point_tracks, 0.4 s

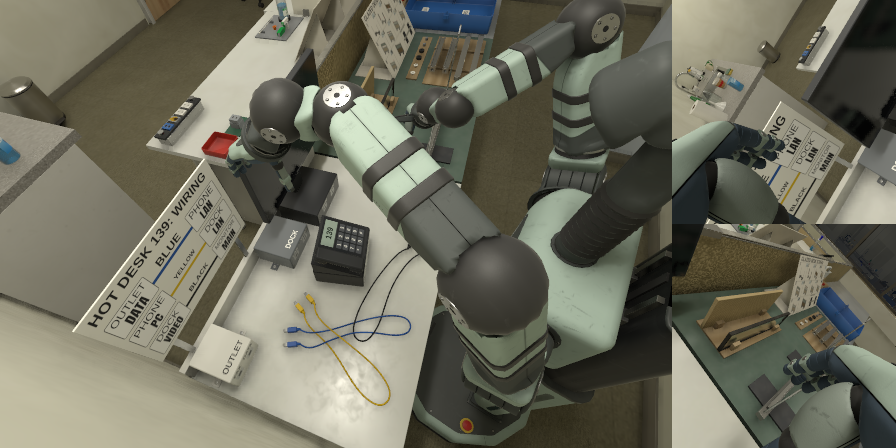R 186 -235 853, -6 49 87, 12 -86 49, 81, tips 13 -10 103, 18 89 104, 3 89 105, -11 90 102. L -119 -83 559, 10 54 84, 83 42 -37, 81, tips 13 10 103, 18 -89 104, 3 -89 105, -11 -90 102. Base. Camera 942, -10 -54 -84
0: (419.1, 94.9, 0.748)
1: (405.8, 147.4, 0.828)
2: (406.5, 119.4, 0.877)
3: (0.013, -0.010, 0.103)
4: (0.018, 0.089, 0.104)
5: (0.003, 0.089, 0.105)
6: (-0.011, 0.090, 0.102)
10: (242.5, 117.8, 0.459)
11: (288.5, 185.6, 0.541)
12: (244.5, 163.9, 0.578)
13: (0.013, 0.010, 0.103)
14: (0.018, -0.089, 0.104)
15: (0.003, -0.089, 0.105)
16: (-0.011, -0.090, 0.102)
base: (0.000, 0.000, 0.000)

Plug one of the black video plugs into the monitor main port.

0: (422.7, 122.2, 0.779)
1: (402.9, 166.7, 0.867)
2: (414.6, 139.8, 0.908)
10: (242.4, 118.2, 0.459)
11: (288.4, 185.9, 0.541)
12: (244.4, 164.1, 0.578)
